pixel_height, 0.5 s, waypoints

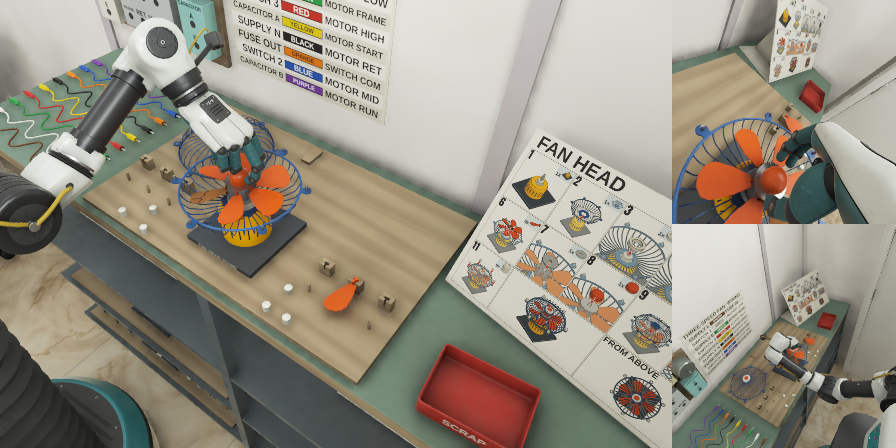R -158 560 660, 0 100 0, 87 0 -50, 41, tips 15 19 125, 23 75 125, 6 75 125, -10 40 66, -21 39 59. Base. Camera 731, 1 72 69, 100 -1 0

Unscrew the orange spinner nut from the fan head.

R237172162500500500490t500507499i500496500m500495500r500500500l500500500 B500500500
